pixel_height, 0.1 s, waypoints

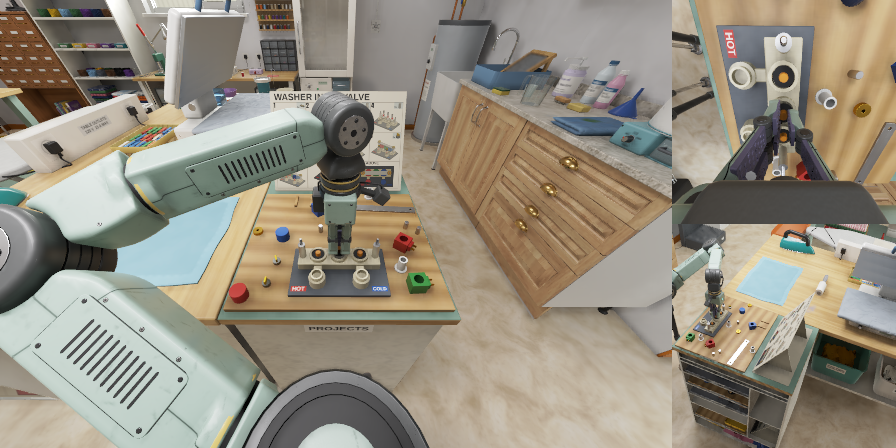R 7 354 318, 0 100 1, 0 -1 100, 9. Base. Head 0 43. Camera 435, 0 68 73, 100 0 0

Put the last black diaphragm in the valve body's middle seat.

R339244077500500500498 B500500500 E500500
